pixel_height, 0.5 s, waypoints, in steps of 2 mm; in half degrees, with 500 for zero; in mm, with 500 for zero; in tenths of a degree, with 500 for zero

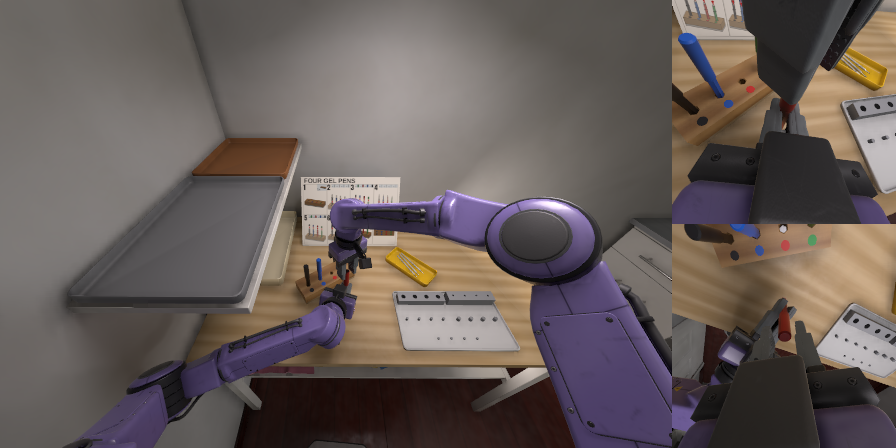R 32 534 408, 0 100 0, 82 0 57, 30. L 32 620 409, 28 50 82, 95 0 -32, 11. Base. Camera 1491, 0 65 76, 100 0 0

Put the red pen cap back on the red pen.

R347256509500500500540 L342278436500449500489 B500500500
